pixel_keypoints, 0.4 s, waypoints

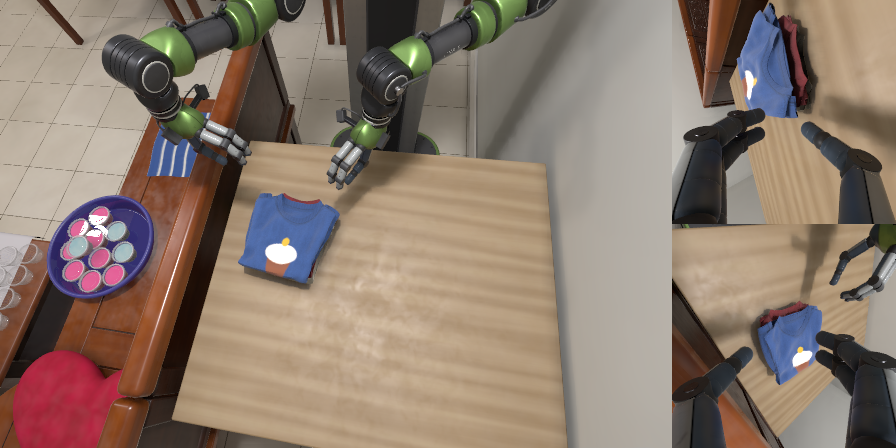R -220 -140 737, 61 47 64, 72 1 -70, 69, tips 0 -44 145, 12 42 146, -12 42 146. L 17 -99 777, -46 78 42, 49 -17 85, 39, tips 0 28 145, 12 -29 146, -12 -28 146. Camera 1559, -9 -38 -92

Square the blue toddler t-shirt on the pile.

R344343500384403503407395497t500500500i500500500m500500500 L520358532507433517498437528t500496499i500504500m500505500
